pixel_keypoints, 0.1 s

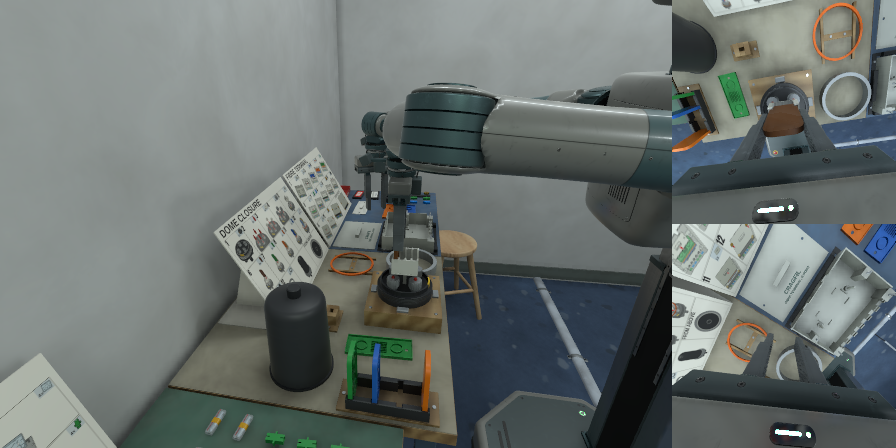R 131 -62 1168, 4 91 41, 98 -11 16, 39. L 155 37 871, 4 91 42, 24 -42 88, 57. Base. Camera 601, -4 -91 -41

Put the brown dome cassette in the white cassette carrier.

R539417500530472500547469500 L564456503563516497561534509 B500500500
